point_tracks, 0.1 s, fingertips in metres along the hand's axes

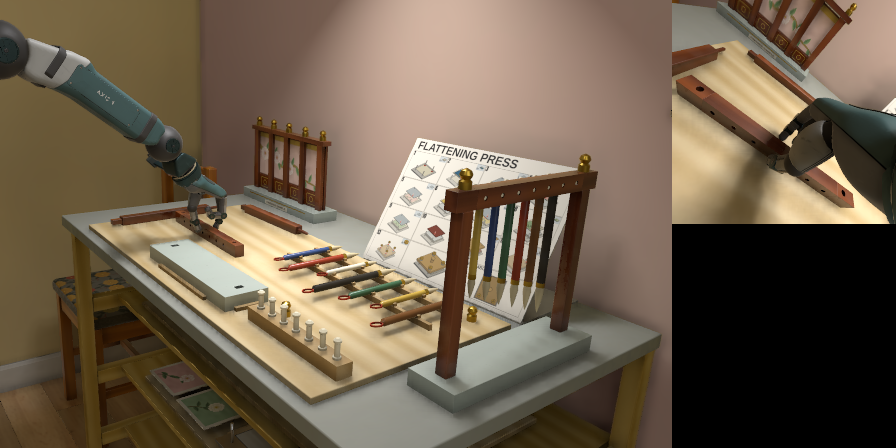R -300 4 1466, -11 93 35, 80 -13 58, 16, tips 16 25 124, 16 69 125, 6 44 75. Base. Camera 462, 5 -96 -28
0: (208.3, 175.6, 1.424)
1: (199.0, 225.8, 1.456)
2: (213.3, 223.9, 1.477)
3 thumb: (0.016, 0.025, 0.124)
4 index: (0.016, 0.069, 0.125)
5 middle: (0.006, 0.044, 0.075)
base: (0.000, 0.000, 0.000)

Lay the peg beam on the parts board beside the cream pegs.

0: (208.5, 176.5, 1.425)
1: (199.9, 226.6, 1.458)
2: (212.8, 224.8, 1.476)
3 thumb: (0.015, 0.028, 0.124)
4 index: (0.015, 0.066, 0.125)
5 middle: (0.006, 0.044, 0.074)
